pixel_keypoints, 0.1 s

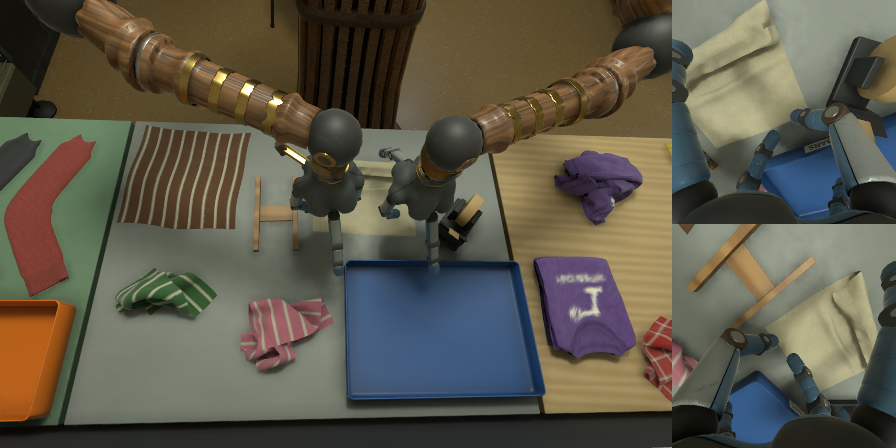R -21 -36 782, -7 31 95, 98 -15 12, 24, tips 0 -25 178, 143 0 159, 0 19 179, -144 0 159. L 155 -32 797, -6 31 95, 94 -30 16, 29, tips 0 27 179, 139 0 161, 0 -22 179, -144 0 159. Base. Camera 800, 7 -37 -93

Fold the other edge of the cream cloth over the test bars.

R492440500480476500498472499i500500500m500499500r500500500 L584445500579471501557483499t500501500i501500499m500497500r498500498 B500500500
